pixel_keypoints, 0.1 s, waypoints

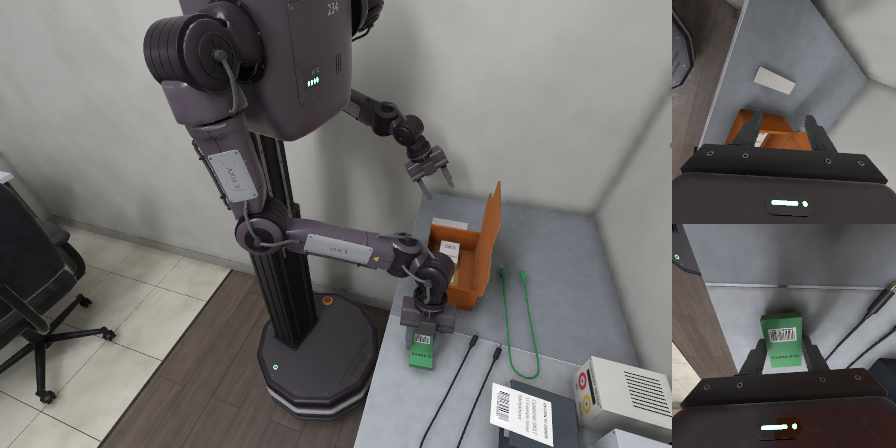R 197 279 770, 0 88 48, 97 11 -20, 49. L 310 -103 1005, 54 73 41, 84 -48 -25, 62. Base. Camera 753, -5 -75 -66

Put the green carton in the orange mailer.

R592610476571667478600674480 L584399500614437501589457500 B500500500
